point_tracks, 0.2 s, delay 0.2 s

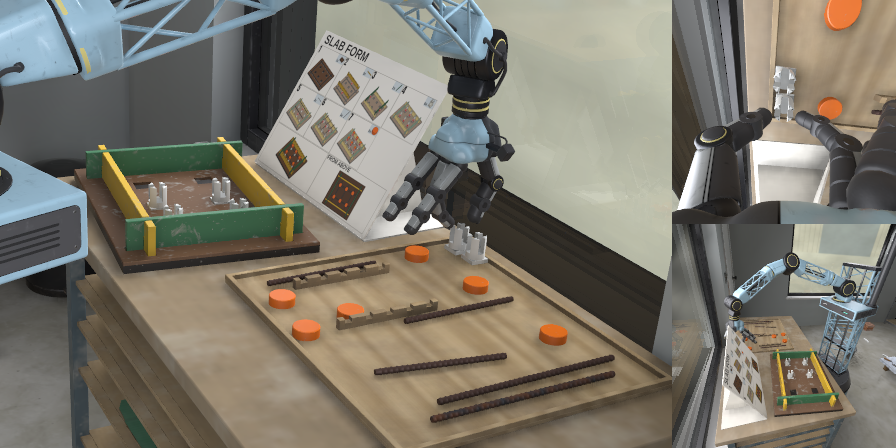R 210 -17 1836, -3 92 40, -85 18 -50, 32, tips 0 -29 176, 30 124 157, 0 26 178, -30 125 157. Camera 1556, 6 -92 -39
0: (466.1, 145.1, 1.788)
1: (472.4, 209.9, 1.849)
2: (448.0, 215.4, 1.823)
3: (0.000, -0.029, 0.176)
4: (0.030, 0.124, 0.157)
5: (0.000, 0.026, 0.178)
6: (-0.030, 0.125, 0.157)

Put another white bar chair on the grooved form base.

0: (464.3, 155.3, 1.795)
1: (470.8, 219.5, 1.856)
2: (446.3, 225.2, 1.830)
4: (0.030, 0.125, 0.157)
